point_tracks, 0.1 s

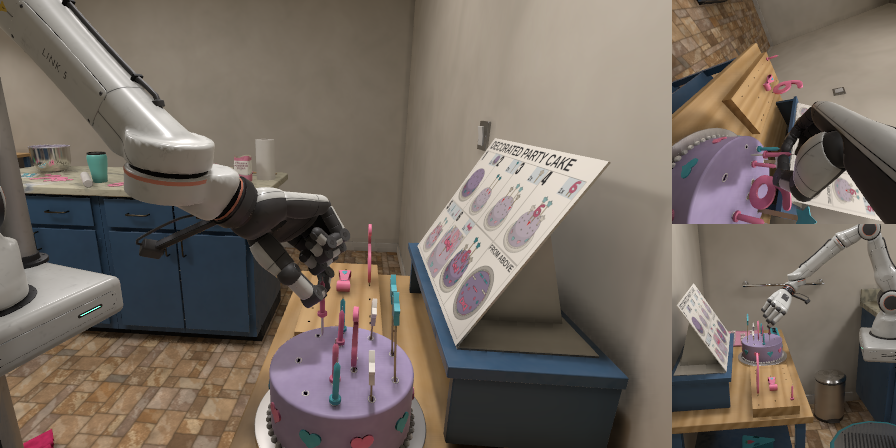R -11 105 581, 59 79 15, 24 -34 91, 0, tips 24 53 155, 26 79 157, 9 62 100, -14 57 89, -30 56 80. Camera 1306, 2 -96 -28
0: (278.7, 229.9, 0.564)
1: (325.8, 296.4, 0.572)
2: (329.2, 289.6, 0.590)
3: (0.024, 0.053, 0.155)
4: (0.026, 0.079, 0.157)
5: (0.009, 0.062, 0.100)
6: (-0.014, 0.057, 0.089)
7: (-0.030, 0.056, 0.080)

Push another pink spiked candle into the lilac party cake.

0: (277.2, 229.9, 0.567)
1: (324.1, 296.0, 0.576)
2: (327.5, 289.3, 0.594)
3: (0.024, 0.055, 0.154)
4: (0.026, 0.078, 0.156)
5: (0.009, 0.061, 0.100)
6: (-0.015, 0.057, 0.089)
7: (-0.030, 0.056, 0.081)
